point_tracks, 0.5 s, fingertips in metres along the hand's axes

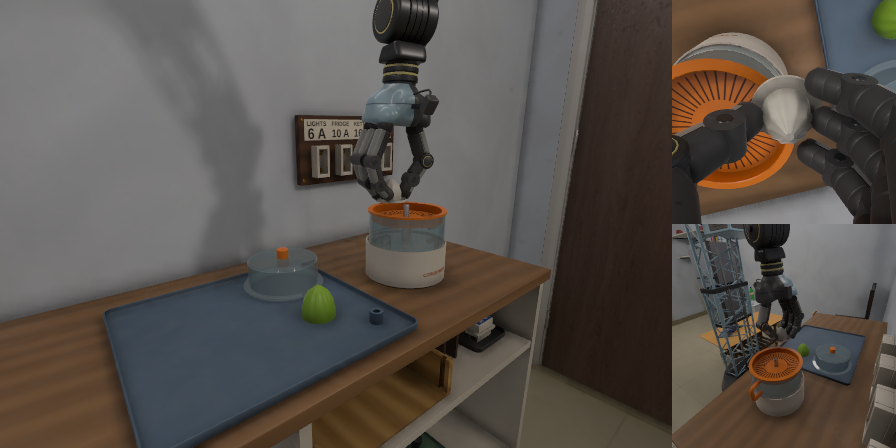R 103 -69 644, -4 97 24, -94 4 -32, 34, tips 0 -27 175, 30 23 177, 0 31 179, -30 22 177. Camera 1100, -1 -97 -25
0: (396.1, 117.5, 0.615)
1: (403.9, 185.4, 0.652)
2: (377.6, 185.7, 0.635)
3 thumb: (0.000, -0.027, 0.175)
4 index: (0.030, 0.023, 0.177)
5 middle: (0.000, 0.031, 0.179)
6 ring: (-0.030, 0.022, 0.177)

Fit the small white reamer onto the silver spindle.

0: (413.3, 123.4, 0.684)
1: (415.7, 184.7, 0.719)
2: (398.8, 184.7, 0.706)
3 thumb: (0.000, -0.022, 0.173)
5 middle: (0.000, 0.019, 0.176)
